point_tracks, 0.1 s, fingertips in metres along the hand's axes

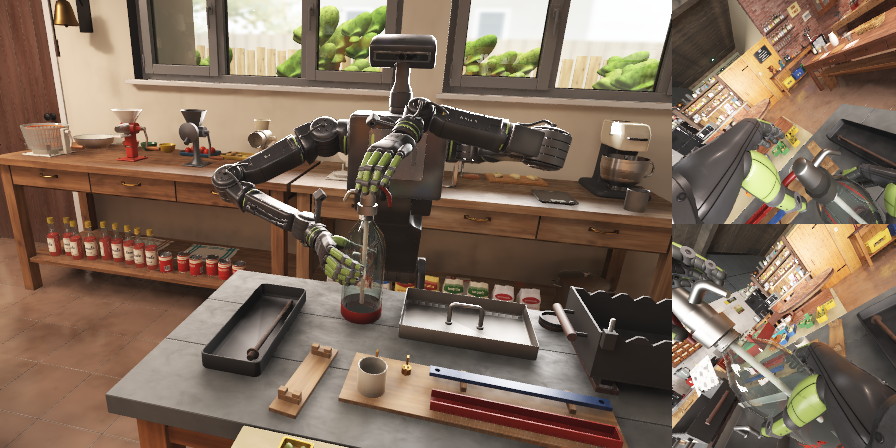R 65 84 1004, 91 32 -26, -35 27 -90, 90, tips 15 -8 124, 20 99 126, 4 96 126, -13 97 122, -28 97 106. L 78 -68 919, -22 97 3, 50 9 86, 91, tips 15 6 124, 21 -100 125, 4 -99 125, -13 -98 122, -28 -99 105. Base. Camera 540, 4 -95 -32
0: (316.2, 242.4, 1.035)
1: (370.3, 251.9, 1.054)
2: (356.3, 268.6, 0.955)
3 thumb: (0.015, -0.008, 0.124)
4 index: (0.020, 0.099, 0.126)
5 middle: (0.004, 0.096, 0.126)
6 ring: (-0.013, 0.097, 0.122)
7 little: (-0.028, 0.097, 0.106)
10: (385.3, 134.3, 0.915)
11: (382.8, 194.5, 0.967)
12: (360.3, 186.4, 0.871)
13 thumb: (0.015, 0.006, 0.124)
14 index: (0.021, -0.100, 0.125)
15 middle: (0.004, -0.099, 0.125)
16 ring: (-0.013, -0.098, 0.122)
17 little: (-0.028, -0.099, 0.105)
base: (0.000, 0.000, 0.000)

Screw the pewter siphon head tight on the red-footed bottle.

0: (316.3, 242.7, 1.034)
1: (369.5, 253.3, 1.045)
2: (357.5, 267.7, 0.961)
3 thumb: (0.017, 0.041, 0.124)
4 index: (0.021, 0.070, 0.126)
5 middle: (0.005, 0.079, 0.124)
6 ring: (-0.013, 0.087, 0.122)
7 little: (-0.027, 0.093, 0.108)
10: (381.8, 136.8, 0.888)
11: (379.6, 198.7, 0.938)
12: (355.6, 190.6, 0.844)
15 middle: (0.004, -0.100, 0.125)
16 ring: (-0.013, -0.100, 0.122)
